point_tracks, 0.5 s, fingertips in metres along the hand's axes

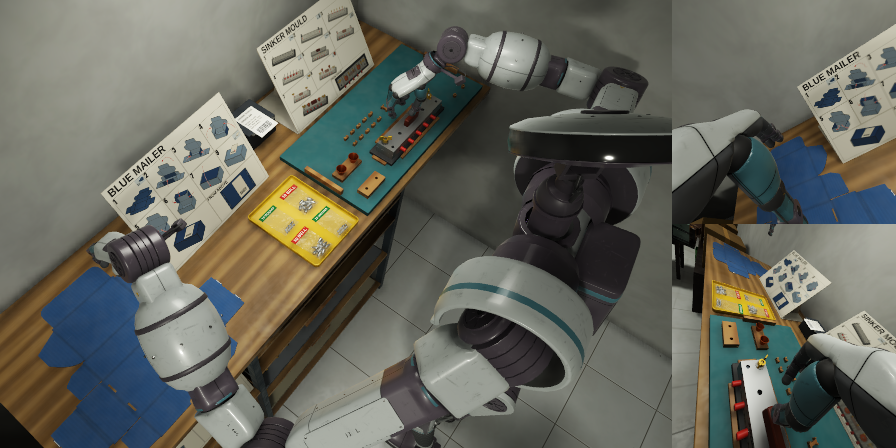R 203 -339 1662, -3 53 85, -98 14 -13, 21, tips 22 30 153, 22 87 155, 9 54 93. L -443 104 1195, -3 54 84, 86 45 -26, 119, tips 21 13 152, 30 -130 154, 6 -130 154. Base. Camera 1342, 3 -54 -84
0: (407.6, 81.6, 1.560)
1: (408.3, 110.3, 1.665)
2: (395.3, 111.9, 1.660)
3 thumb: (0.022, 0.030, 0.153)
4 index: (0.022, 0.087, 0.155)
5 middle: (0.009, 0.054, 0.093)
10: (115.0, 243.0, 1.094)
11: (156.5, 286.2, 1.177)
12: (107.9, 256.1, 1.212)
13 thumb: (0.021, 0.013, 0.152)
14 index: (0.030, -0.130, 0.154)
15 middle: (0.006, -0.130, 0.154)
base: (0.000, 0.000, 0.000)

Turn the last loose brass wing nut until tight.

0: (391.7, 97.9, 1.534)
1: (392.4, 124.9, 1.641)
2: (381.2, 129.8, 1.629)
3 thumb: (0.022, 0.029, 0.153)
4 index: (0.022, 0.087, 0.154)
5 middle: (0.008, 0.054, 0.093)
10: (114.9, 243.2, 1.094)
11: (156.5, 286.3, 1.178)
12: (107.9, 256.1, 1.213)
